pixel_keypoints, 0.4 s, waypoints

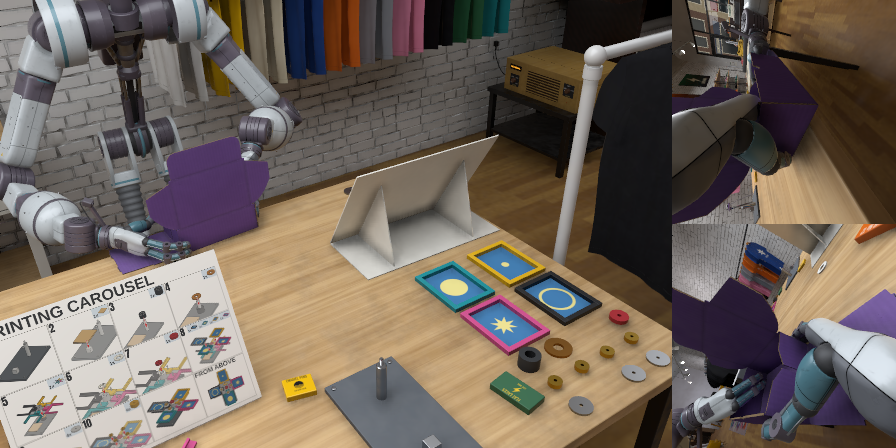R -436 9 1679, 83 -32 47, 56 57 -60, 119, tips 21 -21 144, 29 145 141, 7 149 140. L -243 -31 1750, 44 89 -14, 84 -34 43, 8, tips 19 -45 153, 30 -74 153, 6 -74 154. Base. Camera 907, -4 -85 -52

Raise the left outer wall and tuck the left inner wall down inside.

R298532504329485502351529503t501501500i500498501m497498500 L397428496420481499408488497t500503500i500498501m500496500 B500500500
